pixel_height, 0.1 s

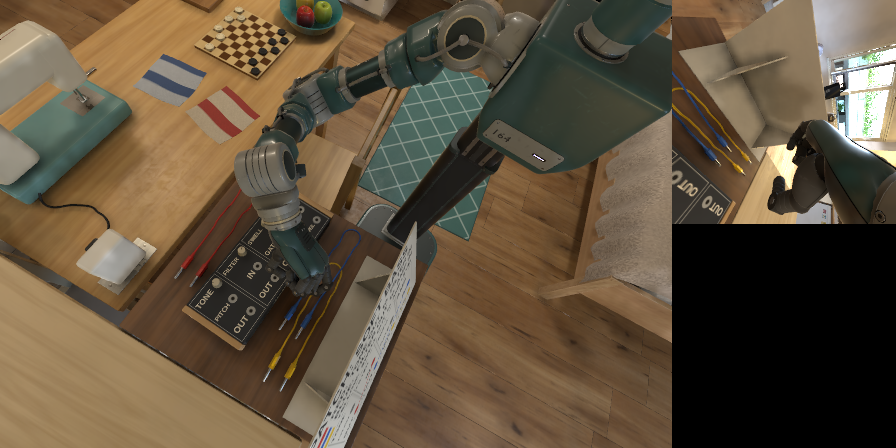R 0 575 108, -27 82 -51, 89 0 -46, 26, tips 17 18 107, 16 75 107, 6 44 75, -10 40 66, -21 39 60. Base. Camera 796, 13 92 37, 99 -13 0

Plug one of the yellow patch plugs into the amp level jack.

R287309179500500500500i500500500m500500500r500500500l500500500 B500500500
